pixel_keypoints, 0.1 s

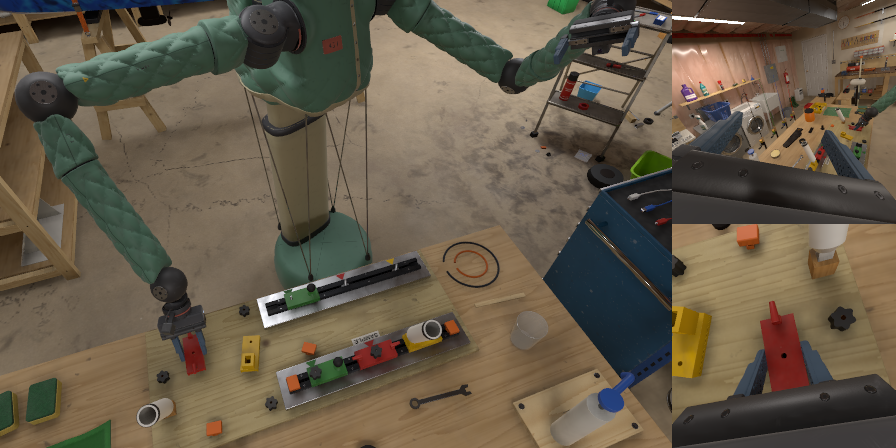R -381 343 1139, 18 92 35, -94 26 -21, 46. L 516 -347 865, -53 69 -48, -75 -11 66, 110. Base. Camera 1124, -1 -64 -76

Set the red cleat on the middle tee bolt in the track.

R340620470365674471343684472 L765203500717251500789237500
